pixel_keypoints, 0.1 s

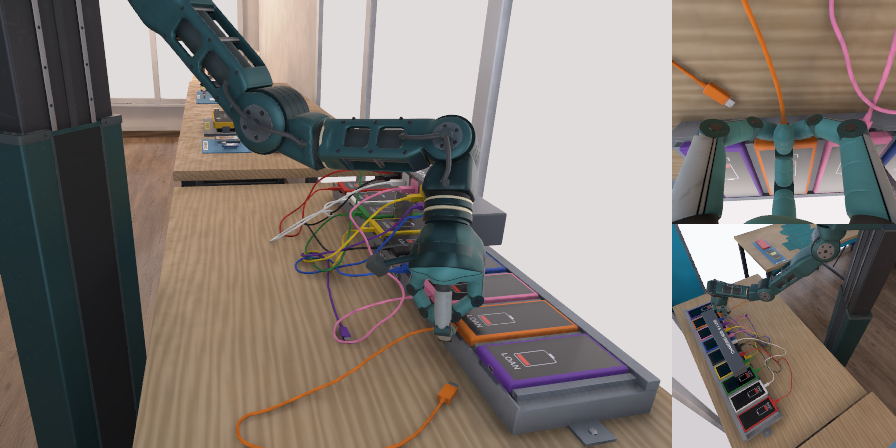R 153 141 685, 12 90 41, 32 -43 84, 15, tips 0 -14 138, 14 8 138, 15 -9 120. Base. Camera 412, 4 -93 -36

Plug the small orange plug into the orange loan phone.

R615537503617660512619647494t501522481i471487473m500500500
